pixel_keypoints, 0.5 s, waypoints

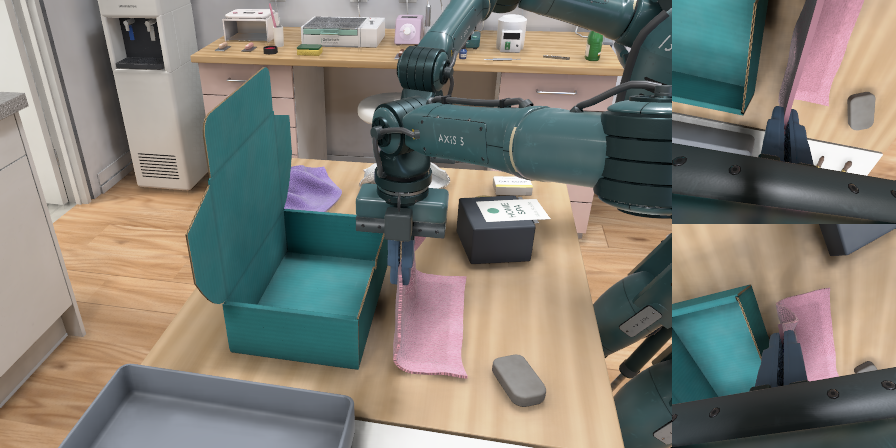R 131 -42 975, 2 87 49, 97 9 -21, 3. L 86 66 810, 3 87 49, 97 8 -21, 3. Base. Camera 1411, -3 -87 -50

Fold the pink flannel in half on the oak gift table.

R565377523558477521569479522 L543477525549594523536592522 B500500500
